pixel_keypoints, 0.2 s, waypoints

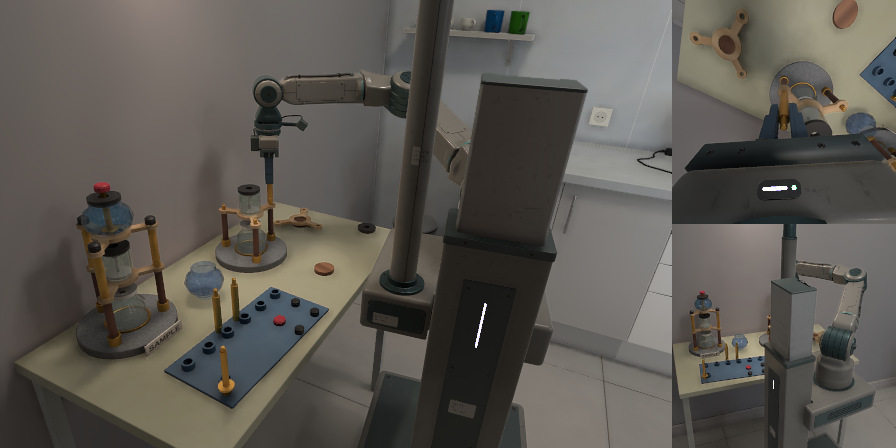R -178 -123 1196, -4 90 43, 17 43 -88, 14. Base. Camera 622, 4 -90 -44

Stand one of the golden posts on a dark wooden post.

R432368504433432498433436509 B500500500
